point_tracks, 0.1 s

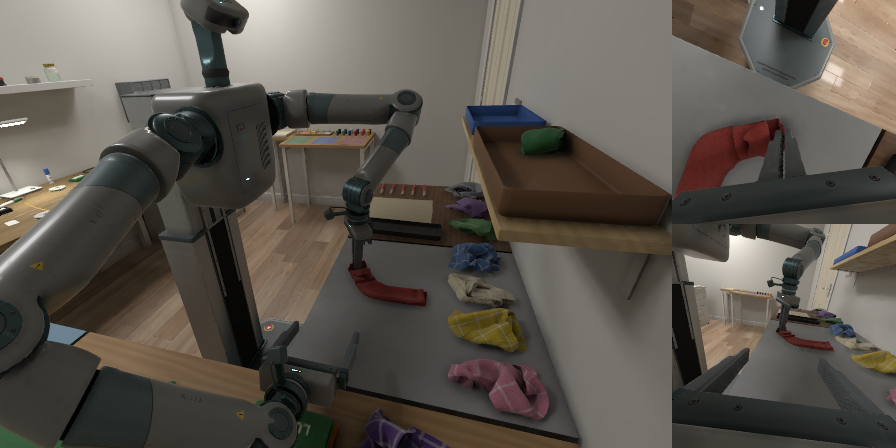R -25 236 685, 28 -23 93, 96 9 -27, 125. L 68 128 1039, 3 84 55, -27 -52 81, 4. Camera 1377, -5 -89 -46
0: (302.3, 369.8, 0.574)
1: (292.1, 327.0, 0.705)
2: (356.6, 339.2, 0.666)
10: (356.4, 231.9, 0.974)
11: (354.9, 260.0, 1.049)
12: (357.3, 264.6, 1.029)

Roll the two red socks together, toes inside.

0: (302.3, 369.9, 0.574)
1: (292.0, 327.1, 0.705)
2: (356.5, 339.2, 0.666)
10: (358.6, 232.2, 0.948)
11: (355.4, 257.1, 1.036)
12: (358.0, 262.9, 1.016)
